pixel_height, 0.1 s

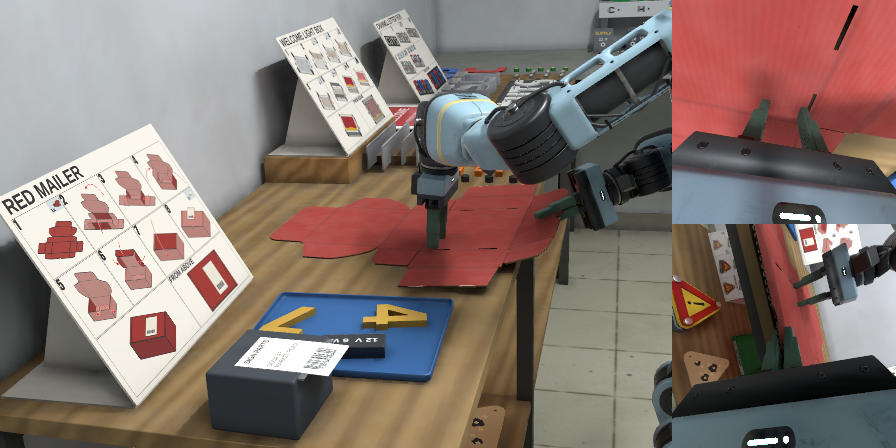R 340 513 1515, -94 29 -19, -31 -94 13, 3. L 143 523 1476, -6 100 3, -34 1 -94, 40. Base. Camera 541, -2 31 95, 100 6 0

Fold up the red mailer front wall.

R540212036491499479497 L436238014501500500500 B500500500
